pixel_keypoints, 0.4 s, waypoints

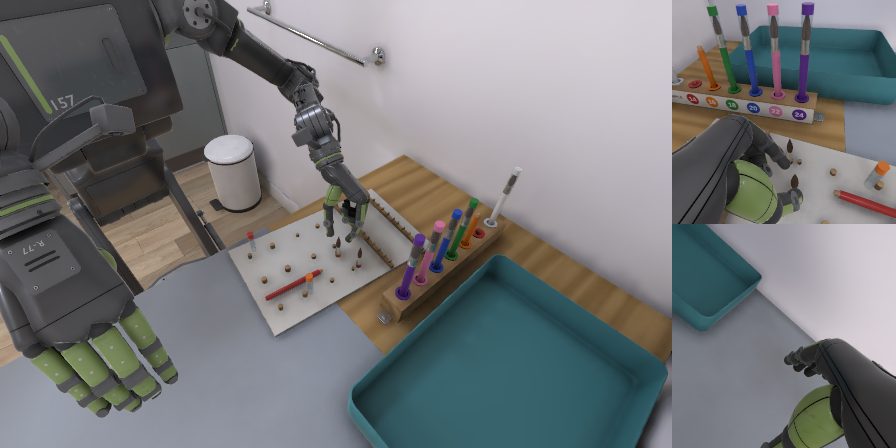R -202 111 337, -2 69 73, 70 53 -48, 96, tips 15 -12 123, 21 106 124, 4 106 125, -13 107 122, -28 104 102. L 9 19 675, -21 95 24, -94 -26 21, 12, tips 15 -28 125, 15 -66 125, 6 -43 74, -10 -40 66, -22 -39 59. Base. Camera 570, 2 -69 -73

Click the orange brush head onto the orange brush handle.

R234556500278608500326726500 L515448533496529530508534533t501499500i500501500m500500499r500500500l500500500 B500500500
